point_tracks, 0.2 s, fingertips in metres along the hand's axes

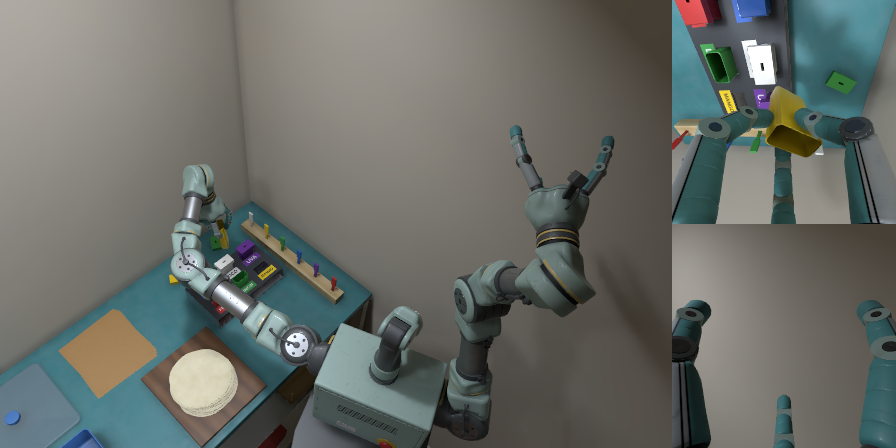R 361 -115 852, 17 -85 50, 86 37 34, 142, tips 0 -82 147, 71 41 147, -71 41 147. L -382 19 1678, 9 64 76, -95 -16 25, 26, tips 0 20 146, 17 -10 145, -19 -12 146. Base. Camera 1533, 7 -64 -76
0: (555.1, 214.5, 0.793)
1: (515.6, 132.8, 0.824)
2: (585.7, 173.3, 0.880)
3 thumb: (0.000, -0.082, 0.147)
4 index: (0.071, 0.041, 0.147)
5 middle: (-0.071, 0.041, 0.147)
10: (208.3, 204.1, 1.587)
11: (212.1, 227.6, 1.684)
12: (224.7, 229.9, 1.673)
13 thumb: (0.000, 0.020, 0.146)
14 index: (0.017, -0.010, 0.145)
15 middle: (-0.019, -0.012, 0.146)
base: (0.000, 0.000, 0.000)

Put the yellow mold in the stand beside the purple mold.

0: (555.3, 214.6, 0.793)
1: (515.7, 132.9, 0.824)
2: (585.9, 173.3, 0.880)
10: (218.6, 207.6, 1.580)
11: (227.6, 230.6, 1.677)
12: (234.2, 234.2, 1.661)
13 thumb: (0.000, 0.009, 0.141)
14 index: (0.005, -0.003, 0.139)
15 middle: (-0.005, -0.002, 0.139)
